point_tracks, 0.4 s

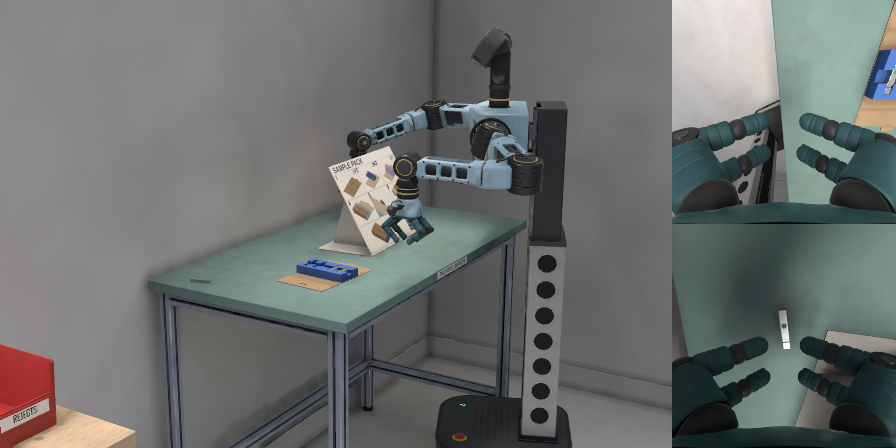R 82 -73 3334, 2 97 26, 94 7 -33, 27, tips 19 -21 109, 19 22 109, -19 22 109, -19 -22 109. L 192 57 2577, 0 97 26, -80 -15 58, 25, tips 19 21 109, 19 -21 108, -19 -21 109, -19 21 109. Base. Camera 1684, -1 -97 -25
0: (358.2, 168.8, 3.304)
1: (352.2, 201.9, 3.342)
2: (364.8, 202.7, 3.327)
3: (0.019, -0.021, 0.109)
4: (0.019, 0.022, 0.109)
5: (-0.019, 0.022, 0.109)
6: (-0.019, -0.022, 0.109)
10: (406.5, 201.1, 2.547)
11: (398.7, 242.8, 2.590)
12: (412.8, 245.5, 2.564)
13: (0.019, 0.021, 0.109)
14: (0.019, -0.021, 0.108)
15: (-0.019, -0.021, 0.109)
16: (-0.019, 0.021, 0.109)
base: (0.000, 0.000, 0.000)

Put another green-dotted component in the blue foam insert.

0: (359.6, 174.8, 3.313)
1: (353.2, 207.8, 3.349)
2: (365.9, 208.5, 3.338)
4: (0.019, 0.020, 0.108)
5: (-0.019, 0.020, 0.108)
6: (-0.019, -0.020, 0.108)
10: (406.5, 201.0, 2.547)
11: (398.8, 242.7, 2.590)
12: (412.9, 245.4, 2.564)
15: (-0.019, -0.021, 0.108)
